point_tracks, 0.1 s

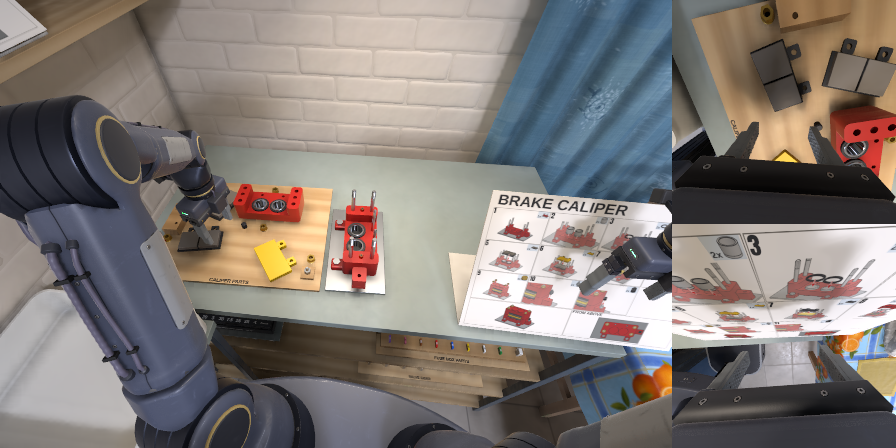R 494 114 515, 0 64 77, 100 6 -6, 100. L -287 7 720, 1 64 77, 35 -72 60, 70. Base. Head 12 50. Camera 1461, 0 -64 -77
0: (681.6, 249.7, 0.422)
1: (583.5, 286.3, 0.518)
2: (656.1, 291.4, 0.511)
10: (199.3, 190.0, 0.628)
11: (227.4, 213.0, 0.747)
12: (205.6, 240.0, 0.693)
base: (0.000, 0.000, 0.000)
head: (0.203, 0.878)

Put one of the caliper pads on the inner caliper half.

0: (681.4, 249.6, 0.422)
1: (583.4, 286.3, 0.518)
2: (656.0, 291.3, 0.511)
10: (180.6, 192.1, 0.639)
11: (206.0, 213.3, 0.760)
12: (193.4, 241.9, 0.703)
